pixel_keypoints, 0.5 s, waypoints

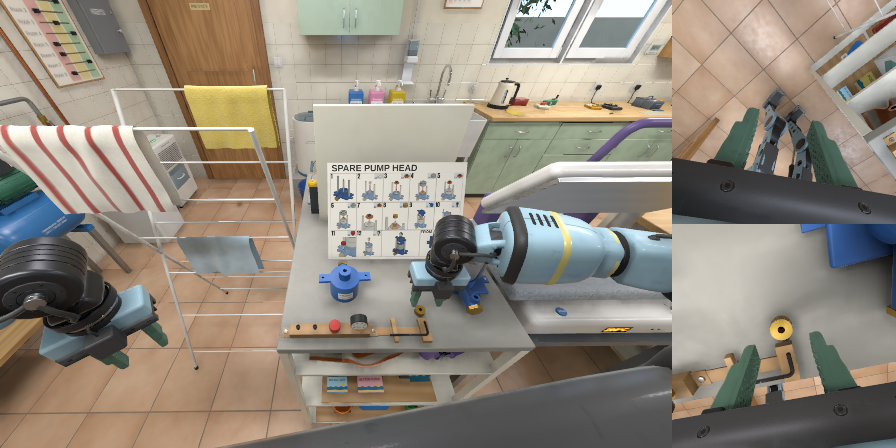R 221 187 562, 0 76 65, 100 -1 0, 50. L -338 218 401, 1 76 65, 80 -39 46, 48. Base. Head -8 40. Camera 566, 0 -77 -64

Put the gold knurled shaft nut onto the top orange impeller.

R602567500573614500602613501 L260633499329667500283704500 B500500500
